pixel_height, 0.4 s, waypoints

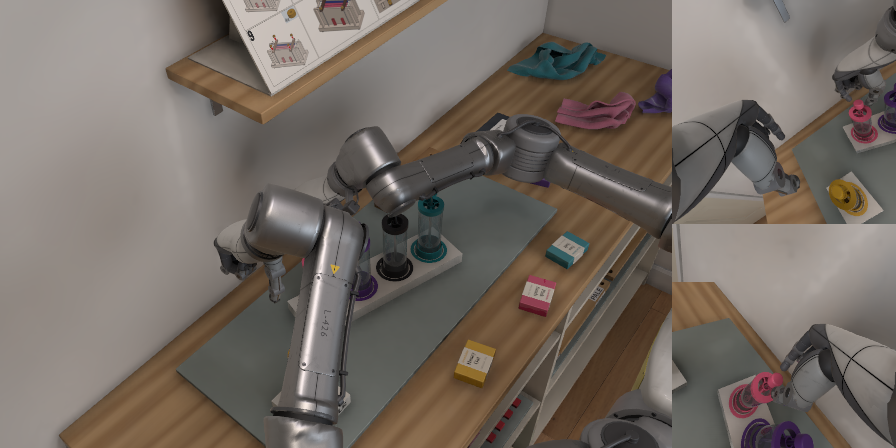R -93 853 850, 0 100 -1, -94 1 34, 17, tips 15 28 134, 16 74 136, 7 48 70, -11 45 63. L -162 740 656, 0 100 0, 71 0 -70, 41, tips 12 -12 134, 16 -90 136, 7 -47 80, -11 -43 71. Base. Camera 1084, -4 69 72, 100 6 0

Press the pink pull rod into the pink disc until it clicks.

R331240266501500500521t498485500i500515500m499499509r500499508 L258278344500500500501t500500500i499500500m499500499r500500500 B500500500
